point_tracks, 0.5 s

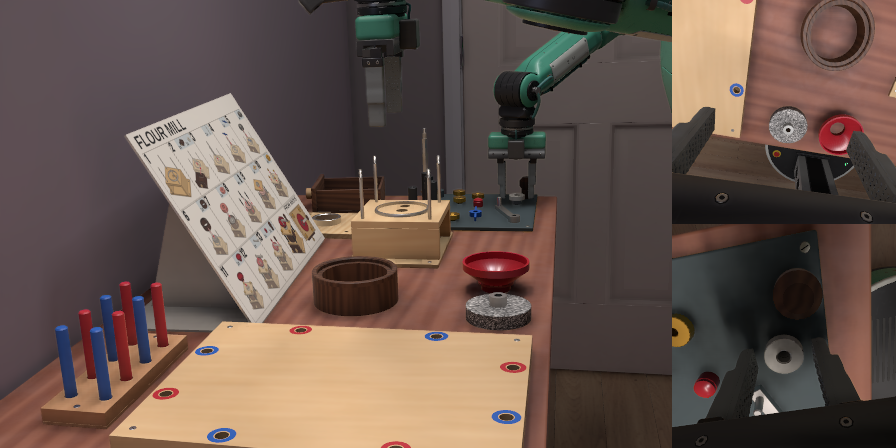R 370 -66 1761, 5 96 26, 97 2 -25, 45. L 65 -149 1120, 6 96 26, 24 -27 93, 110. Base. Camera 1253, -6 -96 -26
0: (516.1, 132.7, 1.729)
1: (499.6, 190.7, 1.769)
2: (532.2, 191.0, 1.753)
10: (381.1, 14.0, 1.089)
11: (393.9, 101.9, 1.181)
12: (375.5, 116.4, 1.059)
base: (0.000, 0.000, 0.000)

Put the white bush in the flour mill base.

0: (516.3, 133.1, 1.729)
1: (511.0, 191.2, 1.763)
2: (521.1, 191.3, 1.758)
10: (381.1, 14.1, 1.089)
11: (393.8, 101.9, 1.181)
12: (375.4, 116.5, 1.060)
